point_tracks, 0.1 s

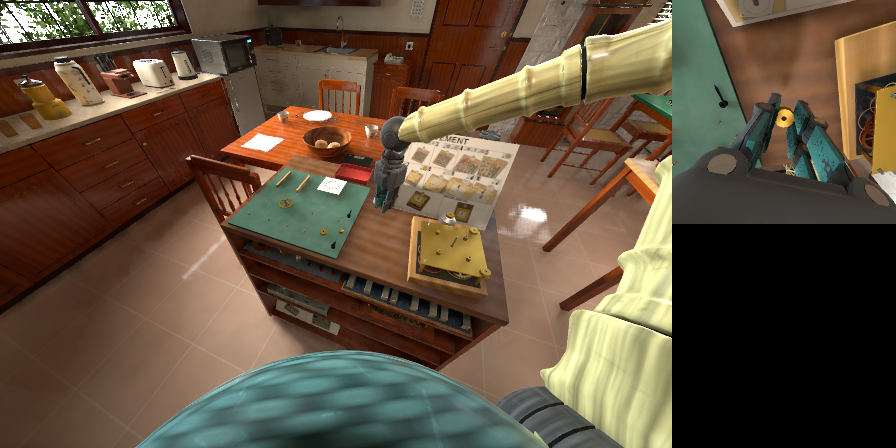R 161 -69 746, 1 71 70, 66 53 -54, 20. Base. Camera 605, 0 -70 -71
0: (389.1, 170.8, 0.662)
1: (378.9, 199.6, 0.757)
2: (388.1, 205.2, 0.735)
base: (0.000, 0.000, 0.000)

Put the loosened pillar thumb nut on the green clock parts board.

0: (372.1, 170.8, 0.686)
1: (365.7, 198.4, 0.782)
2: (370.4, 203.9, 0.761)
base: (0.000, 0.000, 0.001)
